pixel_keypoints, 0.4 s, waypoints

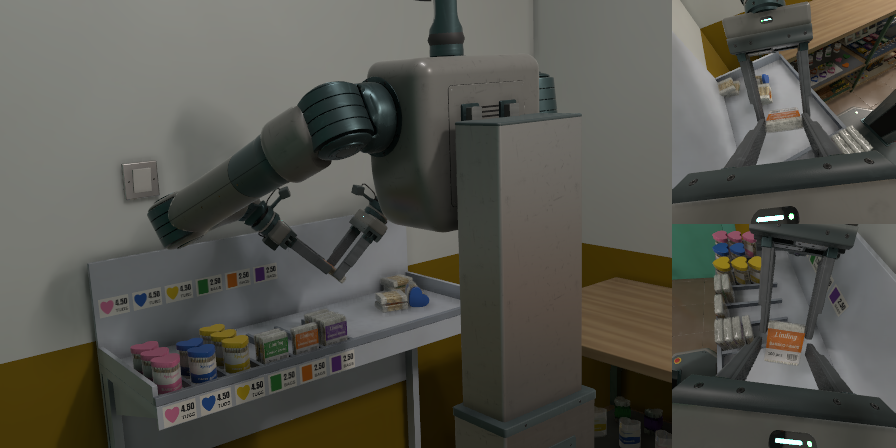R -4 115 1972, -61 80 0, -26 -20 94, 81. L -35 100 1960, 74 59 33, 26 21 -94, 65. Base. Camera 630, -5 -98 -19

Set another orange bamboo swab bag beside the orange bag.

R542487503519550504508536503 L449517500489564502481552498 B500500500
